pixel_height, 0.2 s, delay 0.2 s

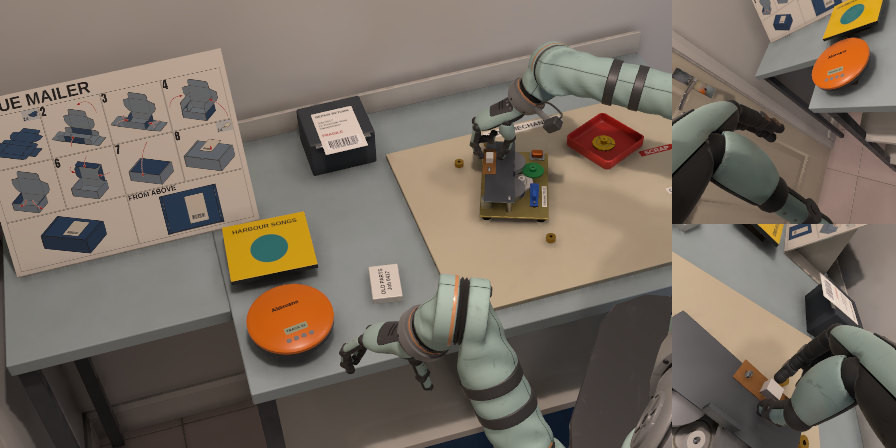R 172 1154 1276, 0 100 0, -99 0 17, 11, tips 13 23 104, 13 56 105, 5 36 59. L -16 1028 740, 0 100 0, 92 0 -40, 81, tips 13 10 103, 18 -89 104, 3 -89 105. Base. Camera 1222, -6 71 70, 100 8 0

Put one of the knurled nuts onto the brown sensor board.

R490141084500500500501t500500500i500501500m500500503 L388372194500500500500 B500500500
